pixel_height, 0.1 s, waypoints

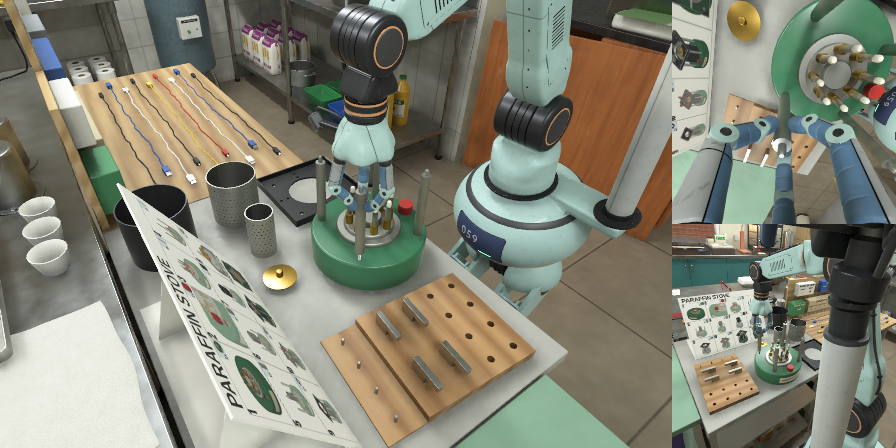R 42 422 563, 1 100 1, 92 -1 39, 12, tips 0 -15 146, 12 7 146, -12 7 146. Base. Camera 627, 0 64 77, 100 0 0

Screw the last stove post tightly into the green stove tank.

R360204197500500500488t500514493i483491489m516490490 B500500500
